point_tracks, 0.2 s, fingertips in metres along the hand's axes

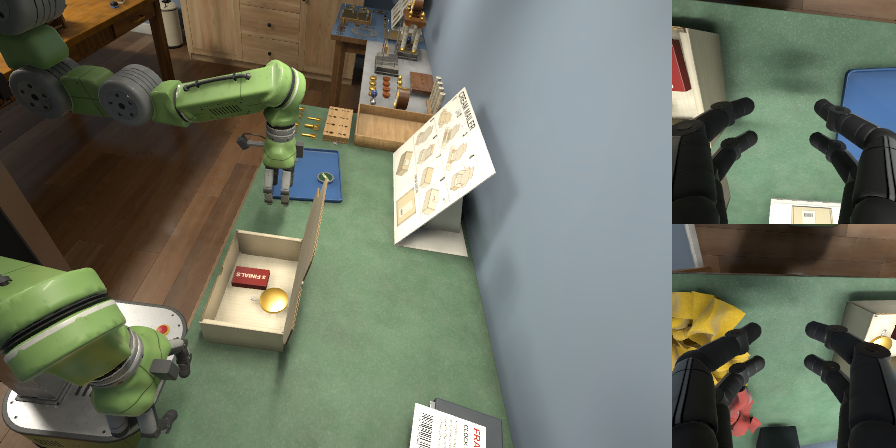R -239 232 499, -4 60 80, 6 -80 60, 40, tips 19 -28 147, 18 28 147, -18 28 147, -18 -28 147. L -132 -79 851, -12 71 70, 3 -70 71, 55, tips 18 35 146, 18 -35 146, -18 -35 146, -18 35 146. Base. Camera 1495, 12 -70 -70
0: (125.9, 365.8, 0.404)
1: (154.7, 414.6, 0.481)
2: (169.9, 367.8, 0.518)
3 thumb: (0.019, -0.028, 0.147)
4 index: (0.018, 0.028, 0.147)
5 middle: (-0.018, 0.028, 0.147)
6 ring: (-0.018, -0.028, 0.147)
10: (279.5, 146.2, 0.767)
11: (281.3, 179.9, 0.878)
12: (276.7, 200.0, 0.824)
13 thumb: (0.018, 0.035, 0.146)
14 index: (0.018, -0.035, 0.146)
15 middle: (-0.018, -0.035, 0.146)
16 ring: (-0.018, 0.035, 0.146)
base: (0.000, 0.000, 0.000)

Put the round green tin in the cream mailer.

0: (126.2, 365.8, 0.404)
1: (154.8, 414.8, 0.481)
2: (170.1, 367.9, 0.518)
10: (295.7, 134.3, 0.809)
11: (295.0, 167.7, 0.920)
12: (292.6, 186.4, 0.867)
